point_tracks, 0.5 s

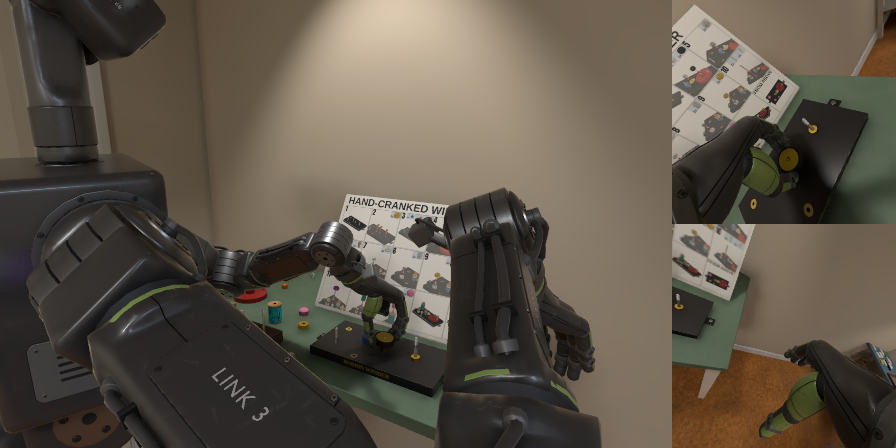R 217 179 498, 0 97 24, 84 -13 52, 96, tips 15 -12 123, 21 106 124, 4 106 125, -13 107 122, -28 104 102. L 94 217 835, 1 97 24, -90 11 -43, 32, tips 14 -22 124, 24 -71 125, 6 -68 125, -11 -43 56, -22 -42 51. Base. Camera 1264, -1 -97 -24
0: (532.1, 279.7, 0.469)
1: (488.1, 393.0, 0.468)
2: (549.6, 361.3, 0.528)
3: (0.015, -0.012, 0.123)
4: (0.021, 0.106, 0.124)
5: (0.004, 0.106, 0.125)
6: (-0.013, 0.107, 0.122)
7: (-0.028, 0.104, 0.102)
10: (384.5, 276.3, 0.806)
11: (371.6, 337.1, 0.823)
12: (394.3, 331.2, 0.846)
13: (0.014, -0.022, 0.124)
14: (0.024, -0.071, 0.125)
15: (0.006, -0.068, 0.125)
16: (-0.011, -0.043, 0.056)
17: (-0.022, -0.042, 0.051)
base: (0.000, 0.000, 0.000)

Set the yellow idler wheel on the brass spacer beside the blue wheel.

0: (532.0, 279.6, 0.469)
1: (488.1, 392.9, 0.468)
2: (549.6, 361.2, 0.528)
10: (383.5, 276.3, 0.807)
11: (374.1, 336.2, 0.828)
12: (390.3, 332.0, 0.844)
13: (0.017, -0.037, 0.121)
14: (0.023, -0.062, 0.124)
15: (0.006, -0.062, 0.123)
17: (-0.021, -0.041, 0.051)
